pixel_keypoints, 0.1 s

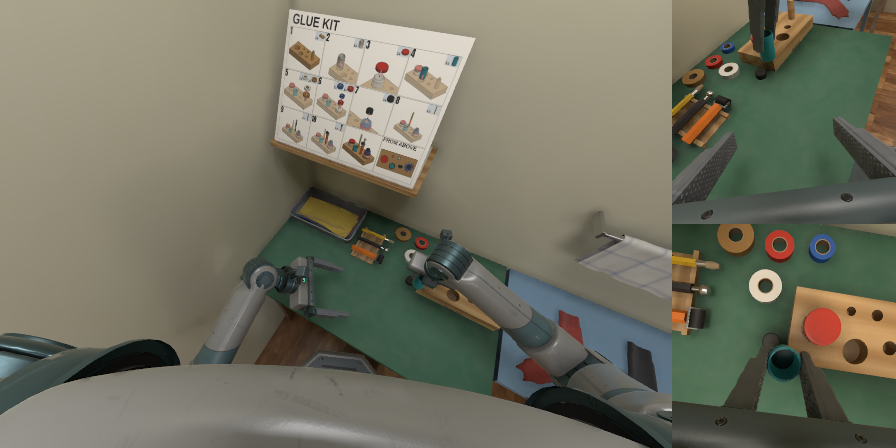R 279 176 739, 12 37 92, 88 39 -28, 39. L 17 203 692, 76 32 57, 10 81 -58, 127. Base. Head 6 54. Camera 800, 0 -58 -81

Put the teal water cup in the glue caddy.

R609581478590584479605595482 L472588500 B500500500
